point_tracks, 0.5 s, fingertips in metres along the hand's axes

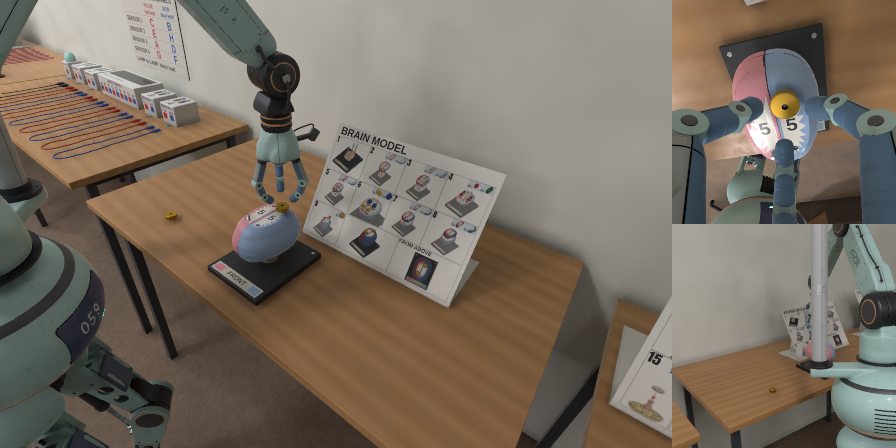R -120 -67 800, -3 81 59, 17 59 -79, 40, tips 0 -28 147, 25 14 146, -24 15 146. Base. Camera 598, 4 -81 -58
0: (276.7, 140.7, 0.729)
1: (279.4, 185.3, 0.824)
2: (280.7, 199.7, 0.776)
3 thumb: (0.000, -0.028, 0.147)
4 index: (0.025, 0.014, 0.146)
5 middle: (-0.024, 0.015, 0.146)
base: (0.000, 0.000, 0.000)

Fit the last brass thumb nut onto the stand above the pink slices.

0: (268.8, 134.8, 0.731)
1: (270.4, 179.8, 0.826)
2: (275.0, 194.2, 0.777)
3 thumb: (0.000, -0.030, 0.147)
4 index: (0.026, 0.015, 0.146)
5 middle: (-0.026, 0.015, 0.146)
